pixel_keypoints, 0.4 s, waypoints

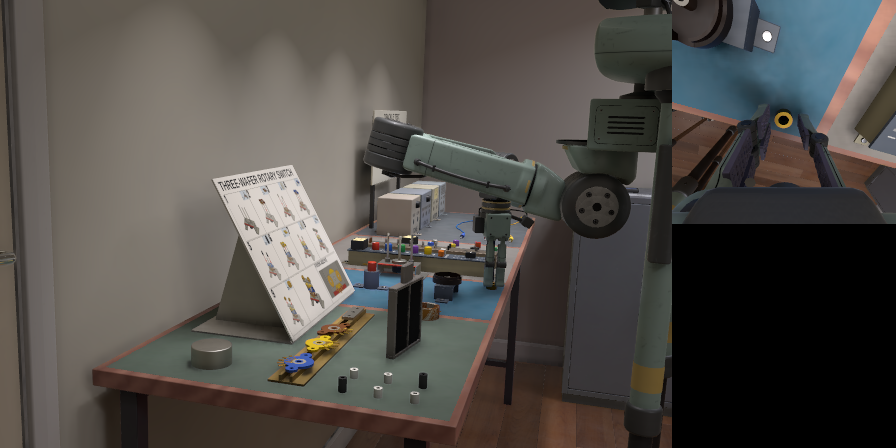R 352 117 1606, -2 99 16, 1 -16 99, 36. Base. Camera 1141, 2 -99 -16

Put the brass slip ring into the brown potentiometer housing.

R657500500655580507652575493 B500500500
